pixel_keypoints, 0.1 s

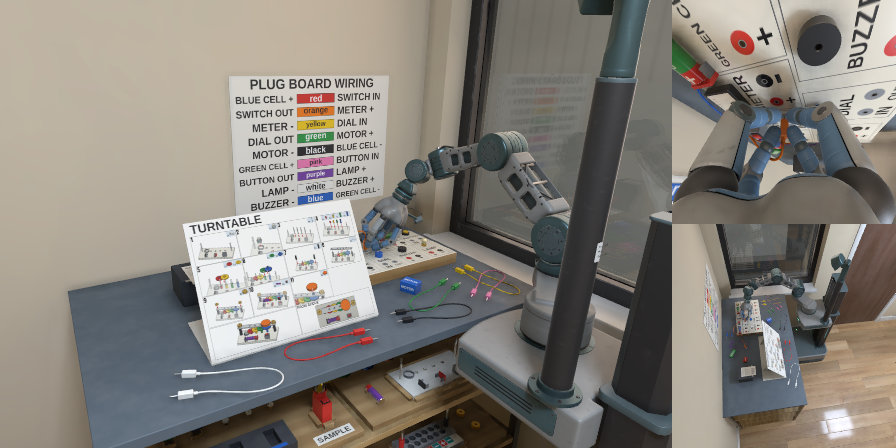R 110 58 1504, -52 82 23, -40 0 -91, 17, tips 0 -18 157, 17 0 157, 0 18 157, -18 0 157. Base. Camera 610, 2 -94 -33

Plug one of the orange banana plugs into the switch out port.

R554480500536527503531528497t500498500i502500500m500502500r498500500
